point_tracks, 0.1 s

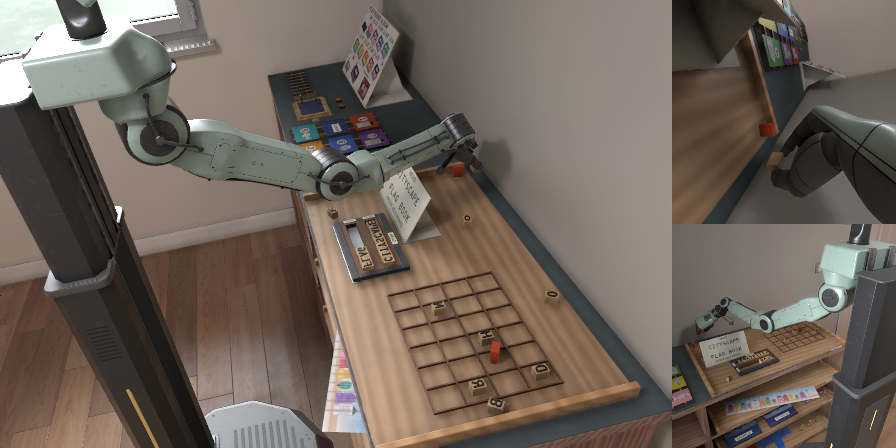R 391 -174 1653, 67 44 60, -35 -52 78, 11, tips 19 35 148, 20 78 150, 9 53 77, -14 50 68. Base. Camera 1802, -12 -80 -58
0: (449.6, 139.4, 1.582)
1: (476.2, 164.0, 1.641)
2: (470.3, 159.3, 1.665)
3: (0.019, 0.035, 0.148)
4: (0.020, 0.078, 0.150)
5: (0.009, 0.053, 0.077)
6: (-0.014, 0.050, 0.068)
base: (0.000, 0.000, 0.000)

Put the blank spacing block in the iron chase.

0: (453.5, 121.9, 1.549)
1: (477.2, 148.1, 1.617)
2: (473.0, 145.2, 1.632)
3: (0.020, 0.045, 0.146)
4: (0.022, 0.068, 0.147)
5: (0.009, 0.054, 0.076)
6: (-0.014, 0.051, 0.067)
